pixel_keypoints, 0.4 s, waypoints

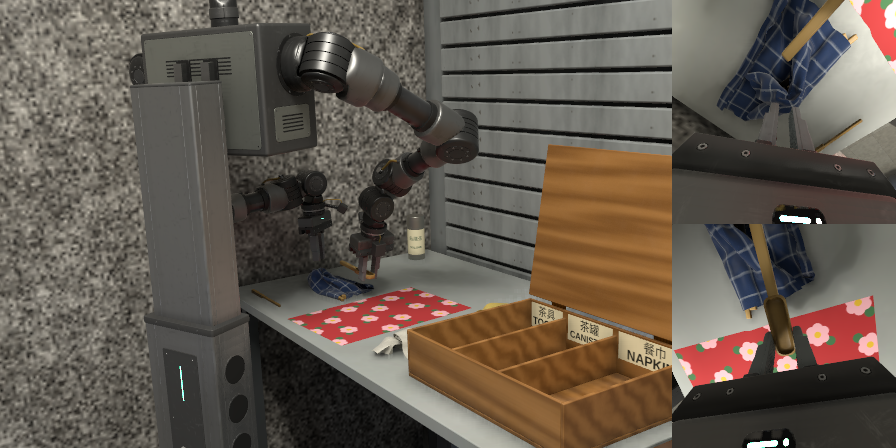R 85 135 2081, -8 90 43, 86 -15 48, 25. L -49 89 2210, 10 98 19, -47 22 -86, 16. Base. Camera 639, -6 -98 -21

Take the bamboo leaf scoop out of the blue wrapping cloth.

R550507518541568517552565515 L476480512481544512481539514 B500500500
